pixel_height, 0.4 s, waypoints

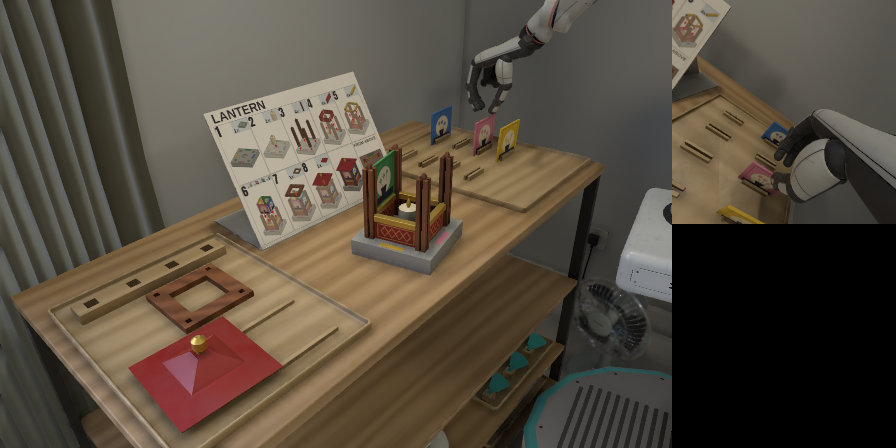R 378 448 1410, -7 100 5, -71 -9 70, 19, tips 21 46 177, 33 87 178, 9 87 178, -14 57 94, -31 55 85. Base. Camera 585, -3 49 87, 100 6 0

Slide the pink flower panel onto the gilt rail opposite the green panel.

R484121091500500499501t500500500i500501500m500501500r500500500l500501499
